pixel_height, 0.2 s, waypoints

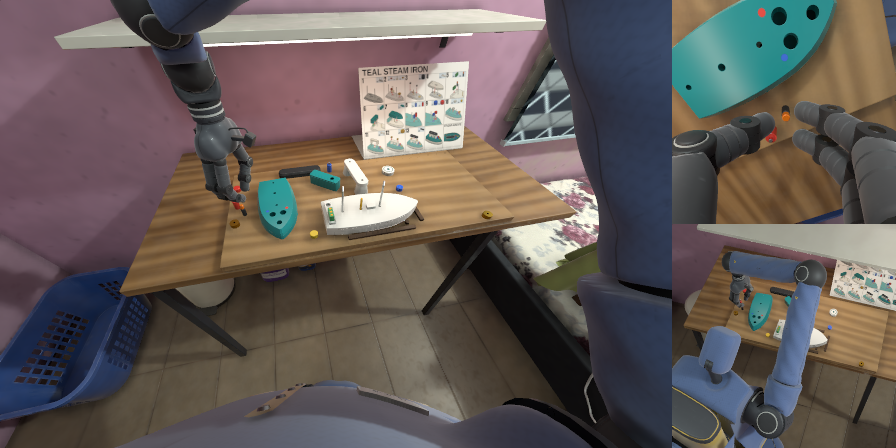R -247 367 447, 1 100 -2, -27 -1 -96, 18, tips 0 -21 176, 15 19 178, -15 20 178. Base. Head 3 48. Camera 479, 0 75 67, 100 0 0

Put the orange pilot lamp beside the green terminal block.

R234193094501502501502t500499500i500501500m500501500 B500500500 E500500
